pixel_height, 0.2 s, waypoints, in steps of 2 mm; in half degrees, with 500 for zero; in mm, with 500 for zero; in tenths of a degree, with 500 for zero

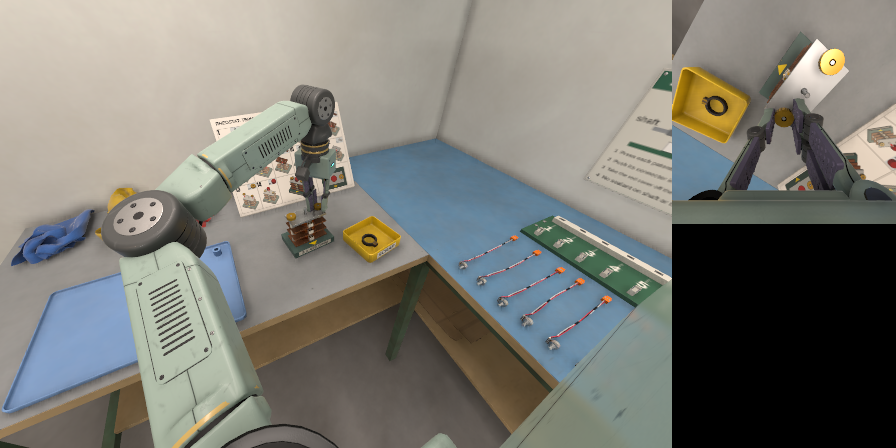R -48 398 548, 0 100 0, -94 0 34, 22. Base. Camera 1318, 0 65 76, 100 0 0

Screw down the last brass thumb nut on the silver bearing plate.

R317202460500463500515 B500500500
